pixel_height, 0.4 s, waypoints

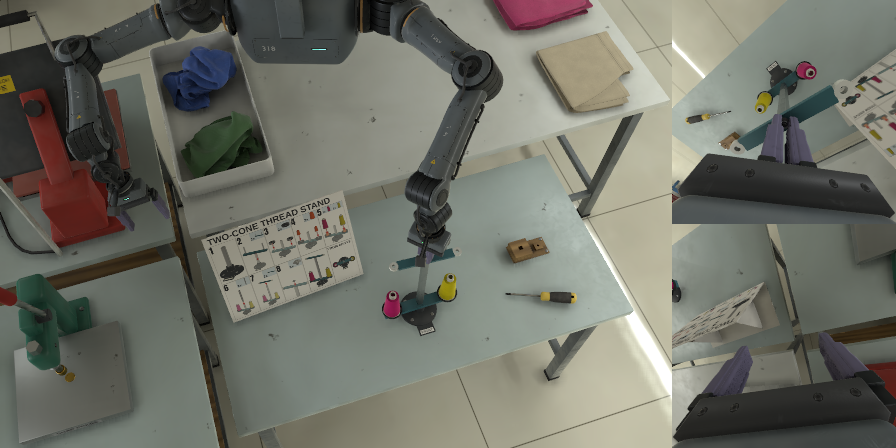R -575 1556 936, 27 94 -19, -95 23 -21, 94. L 162 1557 808, 0 100 0, -87 0 49, 10. Base. Camera 1899, -4 86 50, 100 4 0

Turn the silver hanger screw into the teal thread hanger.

R147218344 L425255343500511501515 B500500500
